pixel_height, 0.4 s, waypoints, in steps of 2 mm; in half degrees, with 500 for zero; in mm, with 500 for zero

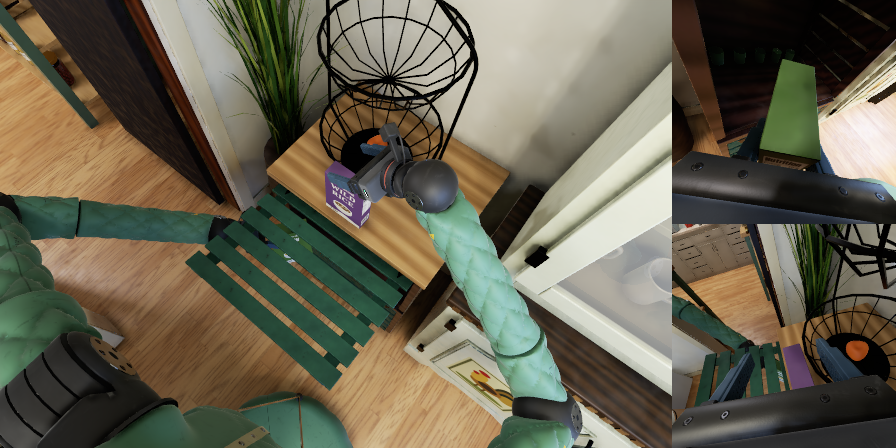R 29 682 452, -59 56 58, 70 0 72, 86. L -164 1160 493, 85 52 11, 21 -13 -97, 45. Camera 1731, 0 91 42, 100 0 0

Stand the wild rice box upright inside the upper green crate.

R349162515501491502494 L296244284501489496497
